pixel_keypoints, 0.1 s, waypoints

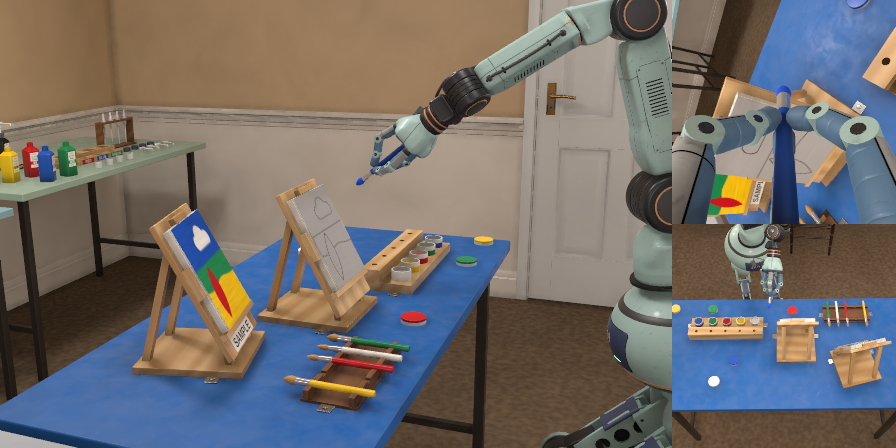R 92 -123 1689, -66 54 52, 57 81 -11, 6, tips 0 -11 145, 10 5 145, -9 5 145. Base. Camera 608, -1 -97 -25

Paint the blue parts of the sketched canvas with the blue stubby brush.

R581359483532398477541417478t500519489i476486482m524487482 B500500500
